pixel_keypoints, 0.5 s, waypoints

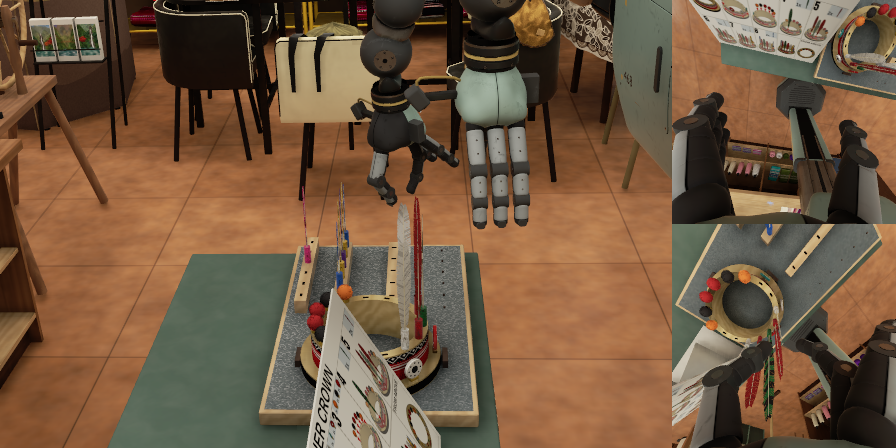R 104 -55 1515, 13 85 51, 73 -43 53, 27, tips 0 -23 145, 23 100 131, 0 21 147, -23 102 129. L 178 -45 1111, 5 89 45, -5 -45 89, 126, tips 0 76 145, 23 -74 147, 0 -74 147, -23 -74 147. Base. Camera 1727, -5 -89 -45

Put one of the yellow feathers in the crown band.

R532327537527433537554419531t500499500i500504496m500501500r500500500 L652295500 B500500500
